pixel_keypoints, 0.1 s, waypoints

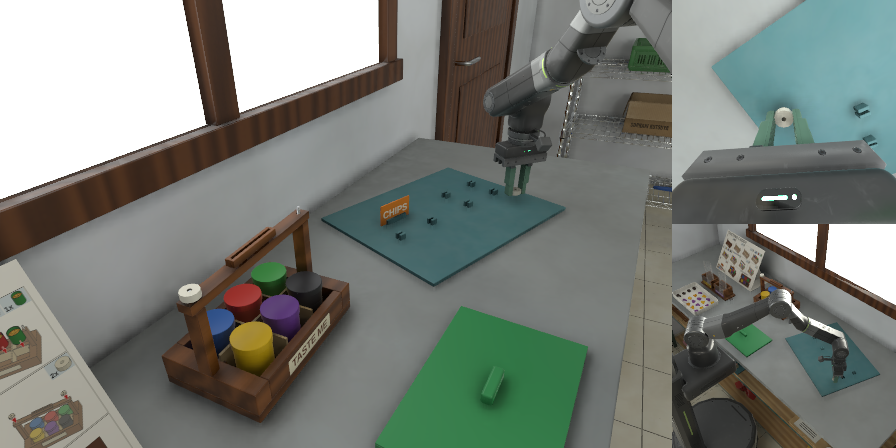R 440 -85 1129, 5 88 48, -97 16 -19, 24. Base. Camera 526, -5 -88 -48

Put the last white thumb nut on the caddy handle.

R662357436658431442654435438 B500500499
